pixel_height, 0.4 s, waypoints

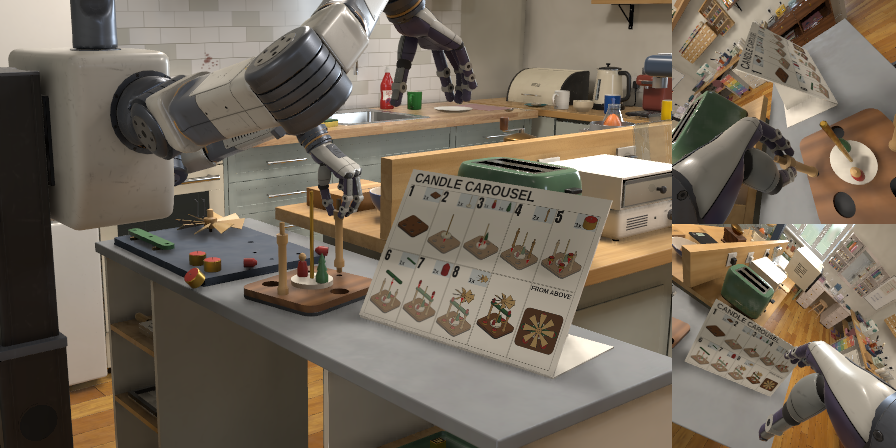R 137 128 1395, 0 100 0, 80 0 60, 96, tips 15 -12 123, 21 106 124, 4 106 125, -13 107 122, -28 104 102. L 5 401 1833, 0 100 0, -86 0 52, 14, tips 16 -31 124, 24 -59 125, 6 -61 125, -10 -42 56, -22 -42 51. Base. Camera 563, 0 23 97, 100 0 0

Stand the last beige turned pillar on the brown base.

L338214152499500501486t501489497i499505498m500506497r500500500l500500500 B500500500
